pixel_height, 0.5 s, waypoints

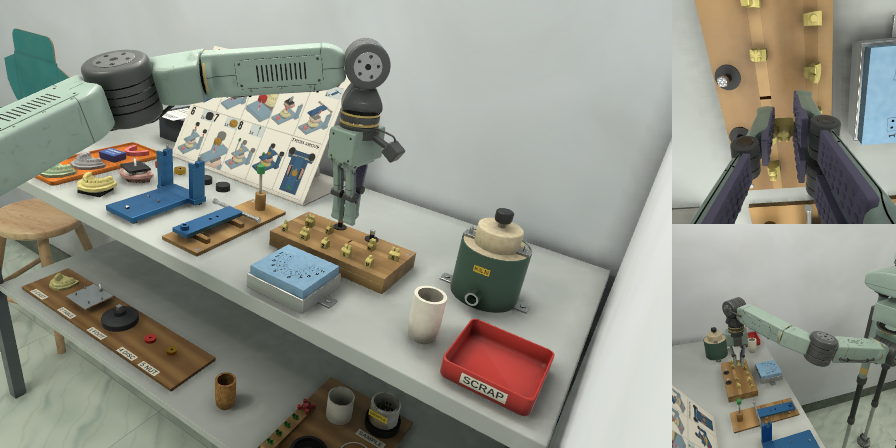R 60 362 810, 1 100 0, -63 1 -78, 14. Base. Camera 461, 5 43 90, 99 -10 0

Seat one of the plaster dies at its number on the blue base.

R317212108500585501494 B500500500
